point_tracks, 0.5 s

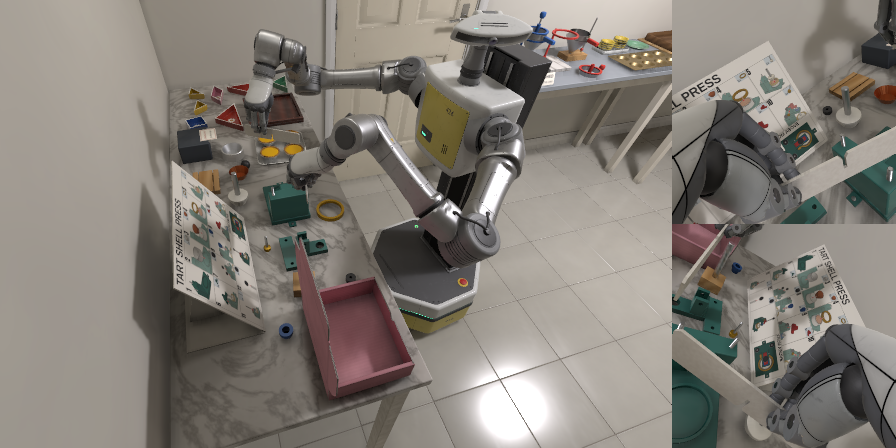R -226 -295 1141, -12 67 73, -24 70 -67, 0, tips 17 44 134, 26 58 135, 7 58 135, -11 47 60. L -76 -105 965, -3 48 88, 100 0 4, 0, tips 17 -44 134, 25 -60 135, 7 -59 134, -11 -47 60. Base. Camera 1680, 3 -69 -73
0: (260.4, 90.9, 1.052)
1: (262.7, 125.5, 1.147)
2: (260.3, 128.9, 1.134)
3: (0.017, 0.044, 0.134)
4: (0.026, 0.058, 0.135)
5: (0.007, 0.058, 0.135)
6: (-0.011, 0.047, 0.060)
10: (303.7, 152.8, 0.860)
11: (309.5, 182.6, 0.965)
12: (301.8, 182.6, 0.965)
13: (0.017, -0.044, 0.134)
14: (0.025, -0.060, 0.135)
15: (0.007, -0.059, 0.134)
16: (-0.011, -0.047, 0.060)
base: (0.000, 0.000, 0.000)

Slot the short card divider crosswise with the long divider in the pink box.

0: (260.5, 90.9, 1.052)
1: (262.8, 125.5, 1.147)
2: (260.4, 128.9, 1.133)
3: (0.017, 0.054, 0.131)
4: (0.024, 0.053, 0.133)
5: (0.006, 0.054, 0.133)
6: (-0.011, 0.046, 0.060)
10: (304.1, 153.1, 0.859)
11: (309.8, 182.8, 0.965)
12: (302.1, 182.8, 0.964)
13: (0.015, -0.053, 0.131)
14: (0.024, -0.055, 0.134)
15: (0.006, -0.054, 0.132)
16: (-0.011, -0.046, 0.060)
base: (-0.030, 0.148, 0.133)
